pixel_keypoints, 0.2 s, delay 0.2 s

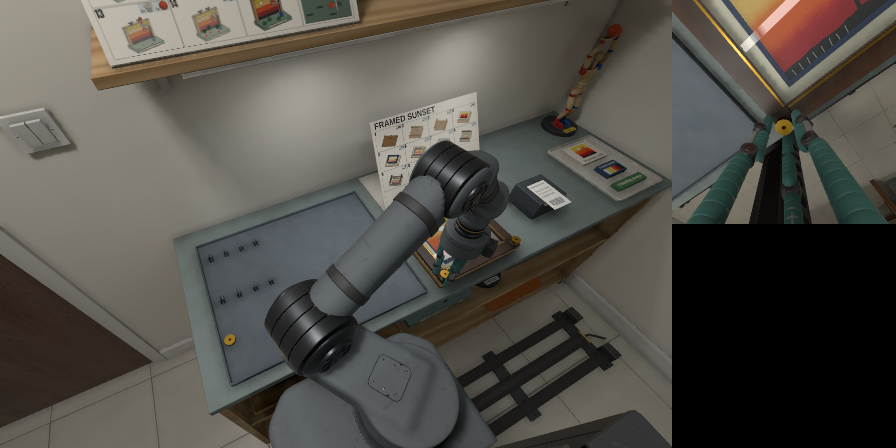R 301 136 884, 0 64 77, 86 -39 33, 35. Base. Head -26 50. Camera 823, 0 -64 -77

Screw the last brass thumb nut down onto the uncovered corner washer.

R621531487601576489613564487 B500500500 E500500
